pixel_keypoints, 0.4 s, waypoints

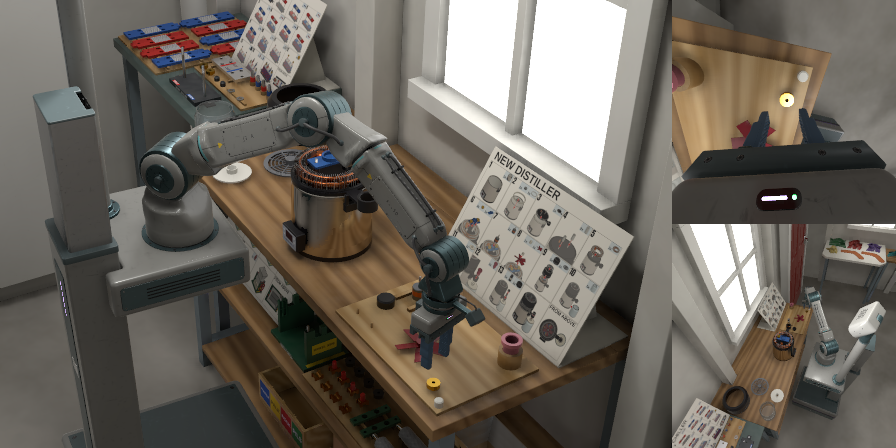R 189 251 1964, -2 84 54, -69 38 -61, 42. Base. Camera 1363, 0 -84 -55

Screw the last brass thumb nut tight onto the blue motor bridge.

R602640504609703503588726504 B500500500
